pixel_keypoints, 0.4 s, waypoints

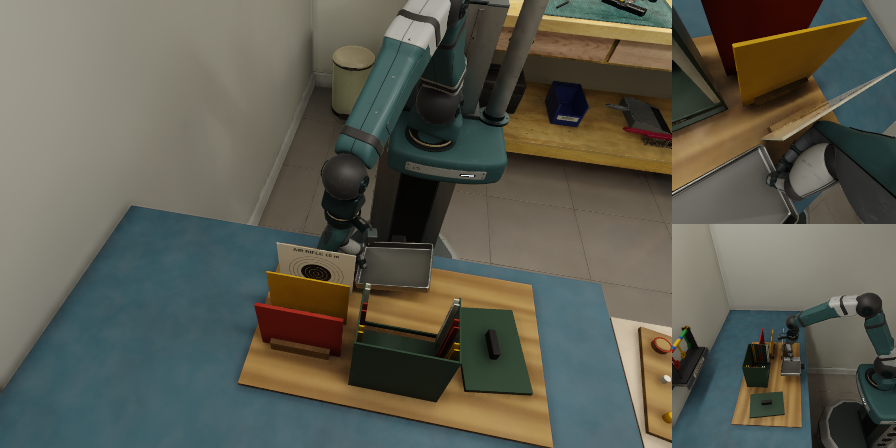R 43 83 864, 57 47 68, -81 46 36, 0, tips 20 37 124, 19 49 121, 5 46 117. Base. Camera 757, 3 -65 -76

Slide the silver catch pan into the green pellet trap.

R488520518524562514516568512t498524489i501488494m500492495 B500500500
